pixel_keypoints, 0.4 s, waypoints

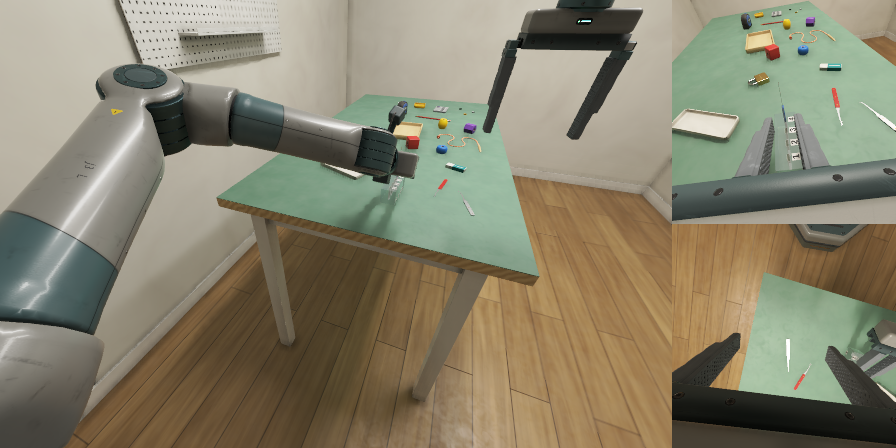R 348 -172 478, 0 80 60, -97 -15 20, 128. L 155 -143 699, 35 -8 93, 91 25 -33, 31. Camera 388, 0 -80 -60

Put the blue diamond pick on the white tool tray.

R727236500740360500648351500 L552411553568422545550418544
